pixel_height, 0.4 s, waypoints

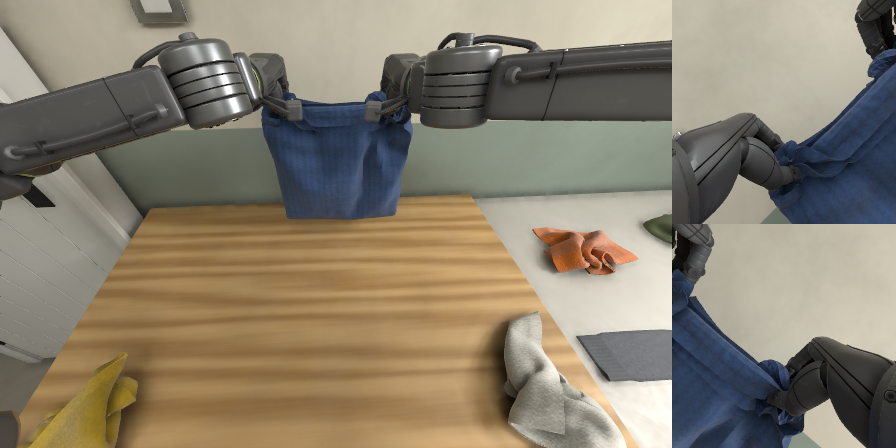R 86 175 461, -8 80 60, -11 -60 79, 7, tips 13 22 104, 17 42 105, 2 41 107, -11 39 102, -23 40 92. L -90 174 462, 8 80 60, -11 60 -79, 6, tips 13 -23 105, 18 -41 105, 5 -41 107, -11 -39 102, -23 -40 92. Base. Head 0 46. Camera 651, 0 72 70, 100 0 0

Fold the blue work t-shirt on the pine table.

R385098481502500500493t501518494i500488495m503493496r500500500l500501500 L282098481502500500494t501480494i499510496m499508496r501501500l500500500 E500500
